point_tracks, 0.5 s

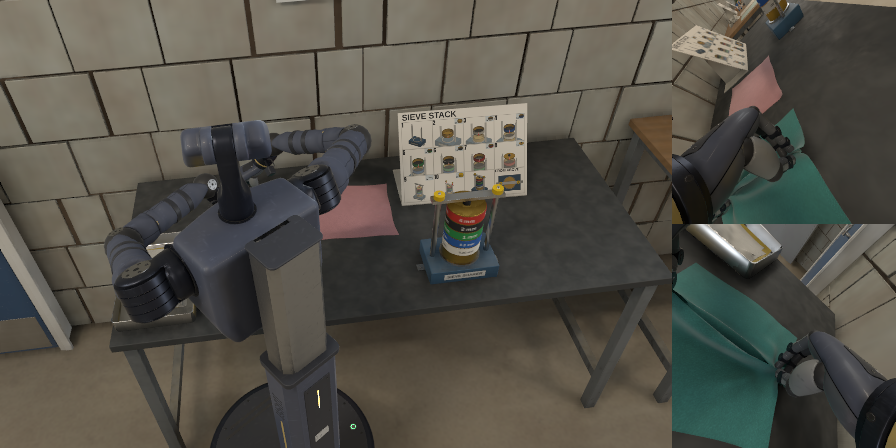R -295 -89 1994, 1 72 69, -99 10 -9, 0, tips 17 44 121, 23 57 125, 5 54 124, -10 43 56, -22 41 51. L -257 27 1836, 5 72 69, -99 14 -6, 0, tips 15 -28 123, 20 -44 123, 5 -42 123, -10 -43 56, -22 -42 51. Base. Camera 1324, -3 -72 -69
0: (242.6, 168.1, 1.911)
1: (249.9, 196.1, 1.995)
2: (243.9, 196.7, 1.993)
3: (0.017, 0.044, 0.121)
4: (0.023, 0.057, 0.125)
5: (0.005, 0.054, 0.124)
6: (-0.010, 0.043, 0.056)
7: (-0.022, 0.041, 0.051)
10: (245.5, 202.9, 1.753)
11: (248.3, 232.3, 1.835)
12: (254.8, 231.5, 1.837)
13: (0.015, -0.028, 0.123)
14: (0.020, -0.044, 0.123)
15: (0.005, -0.042, 0.123)
16: (-0.010, -0.043, 0.056)
17: (-0.022, -0.042, 0.051)
base: (0.000, 0.000, 0.000)

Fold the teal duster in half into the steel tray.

0: (241.6, 162.2, 1.895)
1: (249.0, 190.7, 1.978)
2: (242.9, 191.3, 1.977)
3: (0.018, 0.057, 0.116)
4: (0.021, 0.047, 0.121)
5: (0.005, 0.046, 0.121)
7: (-0.021, 0.041, 0.051)
10: (245.4, 202.9, 1.753)
11: (248.3, 232.3, 1.835)
12: (254.8, 231.5, 1.836)
13: (0.017, -0.047, 0.117)
14: (0.019, -0.036, 0.119)
15: (0.004, -0.036, 0.119)
16: (-0.011, -0.043, 0.056)
base: (0.000, 0.000, 0.001)
